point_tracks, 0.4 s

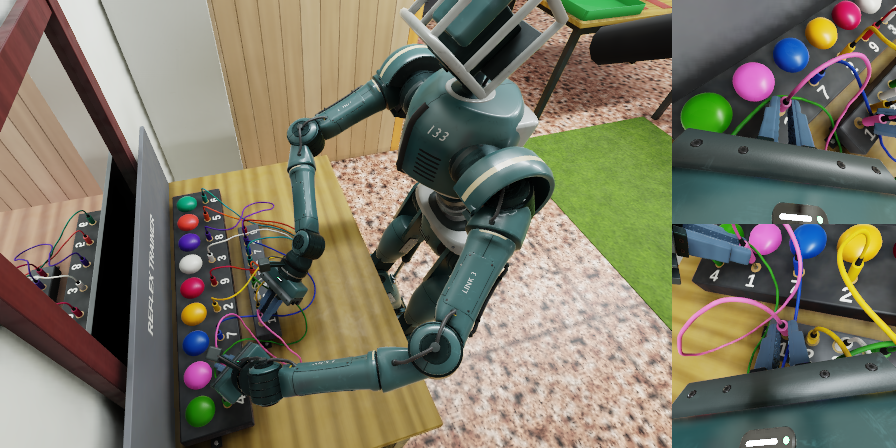R -176 219 932, -54 82 20, -67 -56 48, 12. L -248 309 847, -60 12 79, 58 -62 53, 12. Base. Camera 930, 2 -65 -76
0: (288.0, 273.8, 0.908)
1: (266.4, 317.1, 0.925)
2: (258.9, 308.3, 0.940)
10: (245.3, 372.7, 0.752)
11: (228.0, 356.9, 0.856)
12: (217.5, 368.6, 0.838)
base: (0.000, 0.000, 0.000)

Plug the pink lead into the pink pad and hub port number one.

0: (289.2, 278.5, 0.927)
1: (266.9, 318.9, 0.949)
2: (262.3, 313.4, 0.958)
10: (246.5, 374.3, 0.759)
11: (227.5, 360.9, 0.859)
12: (221.0, 368.3, 0.849)
